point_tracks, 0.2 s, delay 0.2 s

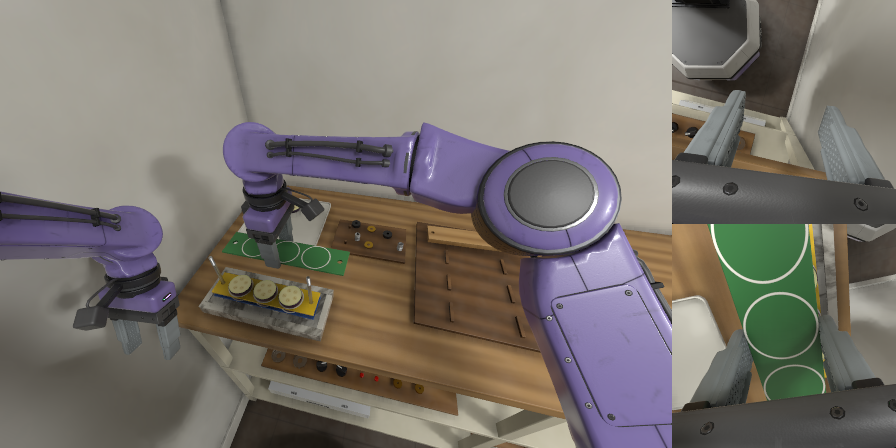R -113 50 515, 1 73 68, -24 66 -71, 57. L -324 215 451, -5 94 33, -99 -8 9, 64. Base. Head -3 43. Camera 1446, 0 -73 -68
0: (267.3, 200.6, 0.433)
1: (285.8, 234.7, 0.542)
2: (270.5, 262.9, 0.487)
10: (136.5, 286.3, 0.411)
11: (128.9, 342.0, 0.455)
12: (173.3, 347.9, 0.447)
base: (0.000, 0.000, 0.000)
head: (-0.052, 0.749)

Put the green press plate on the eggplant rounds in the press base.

0: (232.6, 198.0, 0.437)
1: (256.5, 233.5, 0.544)
2: (240.4, 257.9, 0.495)
10: (137.1, 286.0, 0.412)
11: (129.0, 341.7, 0.455)
12: (173.3, 347.8, 0.448)
